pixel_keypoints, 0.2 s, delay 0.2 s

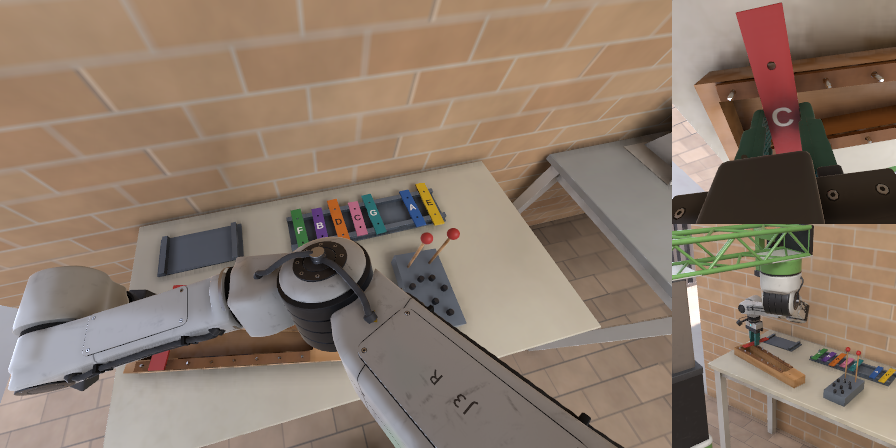R -345 211 521, 0 51 86, 100 -2 1, 29. Base. Camera 1422, 0 -51 -86

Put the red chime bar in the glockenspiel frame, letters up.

R255664473299676478309676478 B500500500
